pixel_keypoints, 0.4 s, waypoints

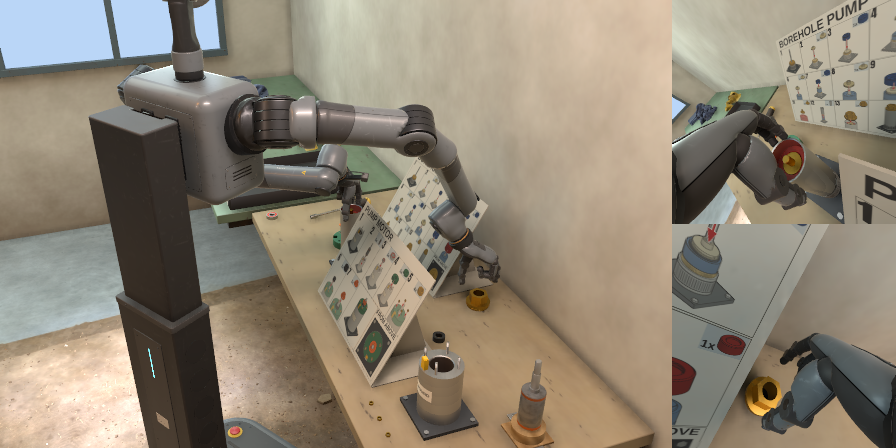R 387 150 1790, 2 88 47, 100 0 -4, 50, tips 17 1 124, 28 91 125, 6 44 75, -13 40 66. L 41 -43 1912, 2 88 47, -29 46 -84, 74, tips 17 -1 124, 28 -92 125, 6 -92 125, -13 -40 66. Base. Camera 1857, -2 -88 -48

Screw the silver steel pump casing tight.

R645524500629581500652582500t500500500i500499500m500500499r500500499 L514419500511486503519468497t500494500i499507500m500506500r500500500 B499500500
